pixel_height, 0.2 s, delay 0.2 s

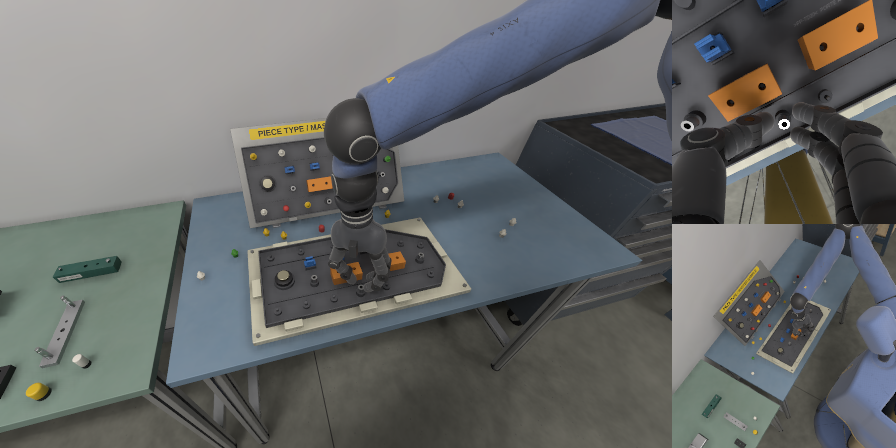R 56 546 399, 10 99 -5, 96 -11 -27, 19, tips 0 -23 177, 15 18 178, -15 19 178. Head -2 43. Camera 595, 0 68 73, 100 0 0

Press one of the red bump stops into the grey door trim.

R369264069500500500501t500501499i500502500m500501500
